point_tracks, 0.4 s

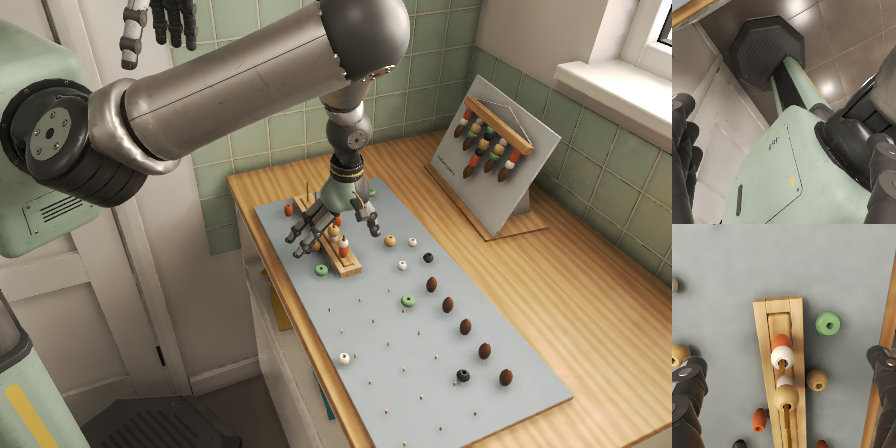R 14 27 999, -3 79 61, -92 22 -34, 126, tips 0 -72 146, 23 102 130, 0 73 147, -23 101 130. L -245 -242 693, -17 85 50, -12 48 -87, 126, tips 0 76 145, 23 -74 147, 0 -74 147, -23 -74 147. Camera 728, 1 -78 -63
0: (344.7, 185.7, 0.926)
1: (375.1, 228.4, 1.024)
2: (307.1, 245.6, 0.975)
3: (0.000, -0.072, 0.146)
4: (0.023, 0.102, 0.130)
5: (0.000, 0.073, 0.147)
6: (-0.023, 0.101, 0.130)
10: (153.9, -54.4, 0.633)
11: (129.2, 55.4, 0.630)
12: (175.1, 35.8, 0.756)
13: (0.000, 0.076, 0.145)
14: (0.023, -0.074, 0.147)
15: (0.000, -0.074, 0.147)
16: (-0.023, -0.074, 0.147)

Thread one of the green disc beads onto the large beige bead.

0: (342.2, 188.1, 0.925)
1: (372.4, 234.2, 1.013)
2: (306.5, 243.3, 0.986)
3: (0.000, -0.065, 0.145)
4: (0.023, 0.102, 0.129)
5: (0.000, 0.063, 0.147)
6: (-0.023, 0.102, 0.129)
10: (153.8, -54.4, 0.633)
11: (129.2, 55.4, 0.630)
12: (175.1, 35.8, 0.756)
